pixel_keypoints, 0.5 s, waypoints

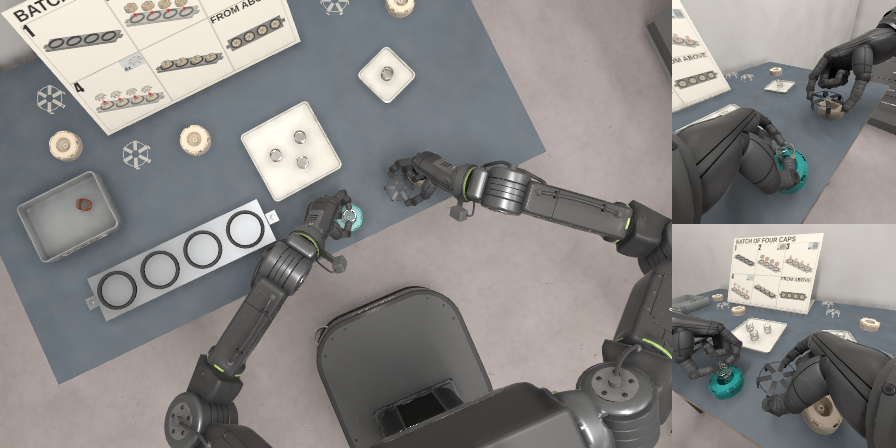R 119 -70 1082, -57 36 74, -50 -87 4, 33, tips 13 7 105, 13 68 105, 6 38 53, -9 36 47, -18 35 43. L 27 -16 1107, 57 4 82, 0 100 -5, 10, tips 15 -23 91, 15 -54 92, 5 -37 55, -8 -35 49, -18 -34 44. Base. Camera 1149, 1 -5 -100

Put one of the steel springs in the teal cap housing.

R609399500569456500558428500t501512499i501487498m500500500r500500500l500500500 L476480524513495523513479522t500498498i501504498m500500501r500500500l500500500 B500500500
